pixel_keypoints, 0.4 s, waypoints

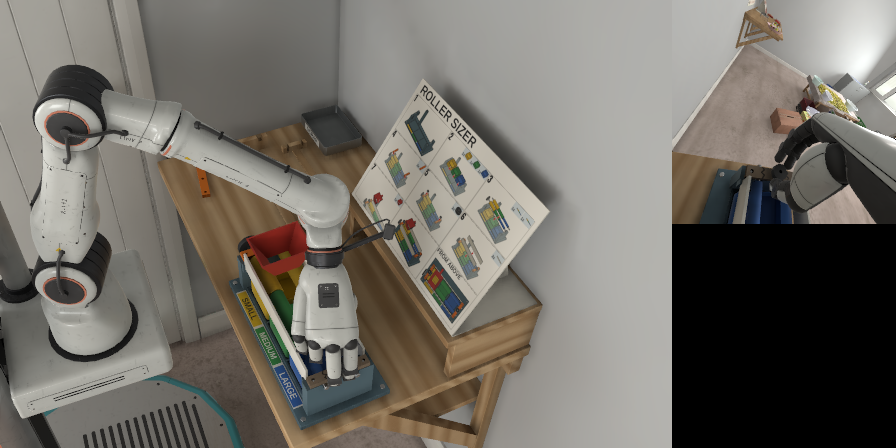R 5 243 1324, -1 71 71, 6 71 -70, 27, tips 22 42 176, 34 91 177, 9 91 177, -14 59 80, -32 59 72. Base. Camera 1232, 2 -71 -71

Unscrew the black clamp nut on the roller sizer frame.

R505641500514690498492715503t500496500i500504501m500504500r500498508l501497508 B500500500
